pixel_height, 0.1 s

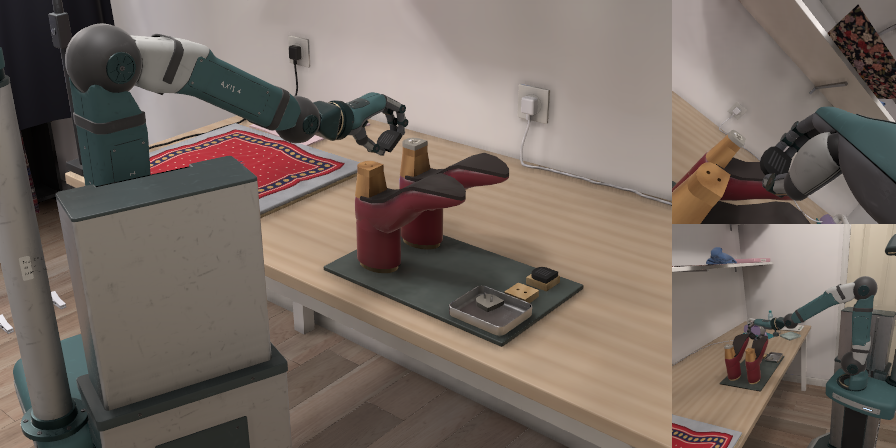R 72 573 1560, 46 79 40, 59 -61 52, 33, tips 15 22 124, 21 70 125, 4 71 125. Base. Camera 852, -2 43 90, 100 4 0

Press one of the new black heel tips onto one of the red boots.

R387137279500500500486t502522494i499485496m500492498 B512500500
